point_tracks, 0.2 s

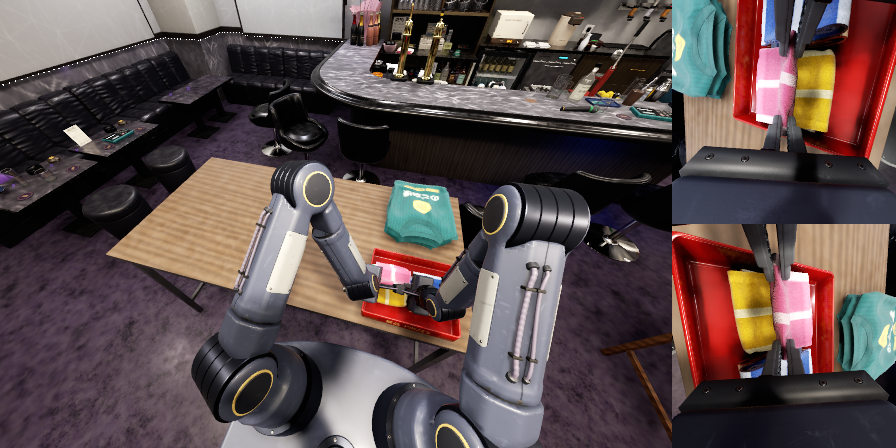R 245 220 770, -11 9 99, 20 -97 11, 8. L 146 201 786, 36 18 91, -19 97 -12, 8. Base. Camera 822, 0 -65 -76
0: (423.5, 294.9, 0.652)
1: (405.5, 291.1, 0.769)
2: (406.9, 282.9, 0.772)
10: (368.9, 282.4, 0.676)
11: (375.8, 284.4, 0.784)
12: (377.2, 276.4, 0.788)
base: (0.000, 0.000, 0.000)

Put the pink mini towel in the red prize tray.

0: (423.0, 298.7, 0.654)
1: (404.8, 295.9, 0.770)
2: (405.9, 288.7, 0.774)
10: (368.3, 285.7, 0.679)
11: (374.9, 288.9, 0.785)
12: (376.1, 281.8, 0.790)
